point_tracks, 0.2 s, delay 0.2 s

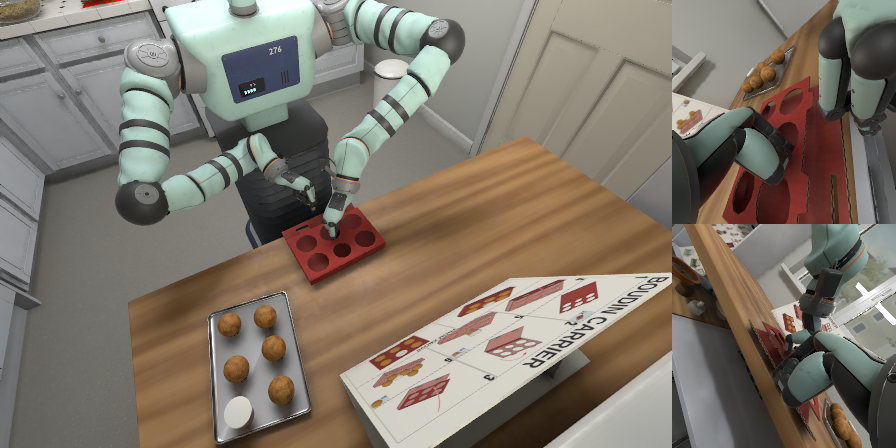R -63 -41 806, 35 82 45, 74 6 -67, 0, tips 19 38 68, 14 40 104, 5 37 62. L -6 23 768, 3 67 74, 38 -69 61, 0, tips 18 -38 68, 14 -40 105, 6 -36 62. Base. Camera 629, -5 -62 -78
0: (291.9, 165.6, 0.752)
1: (308.3, 207.2, 0.813)
2: (313.5, 207.4, 0.800)
3: (0.019, 0.038, 0.068)
4: (0.014, 0.040, 0.104)
5: (0.005, 0.037, 0.062)
10: (330.7, 196.6, 0.679)
11: (334.0, 229.3, 0.774)
12: (330.9, 235.1, 0.762)
13: (0.018, -0.038, 0.068)
14: (0.014, -0.040, 0.105)
15: (0.006, -0.036, 0.062)
base: (0.000, 0.000, 0.000)

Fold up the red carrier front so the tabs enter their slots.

0: (295.9, 172.2, 0.751)
1: (311.9, 213.3, 0.813)
2: (317.2, 213.7, 0.799)
3: (0.017, 0.037, 0.068)
5: (0.005, 0.037, 0.063)
10: (331.0, 200.3, 0.686)
11: (334.5, 231.9, 0.782)
12: (331.4, 237.7, 0.770)
13: (0.018, -0.037, 0.067)
14: (0.012, -0.055, 0.107)
15: (0.005, -0.036, 0.063)
